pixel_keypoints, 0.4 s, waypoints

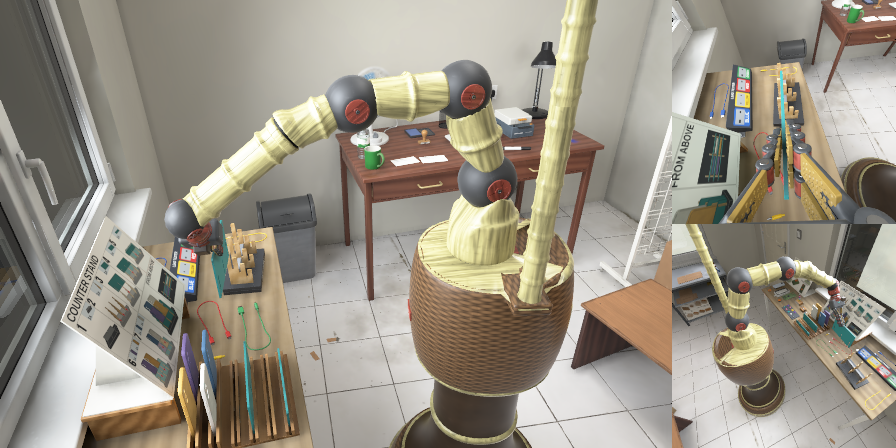R -317 61 1276, -2 25 97, 99 -9 4, 4. Base. Camera 871, -6 -86 -51

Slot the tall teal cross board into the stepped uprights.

R373470602381488594387488593 B500500500
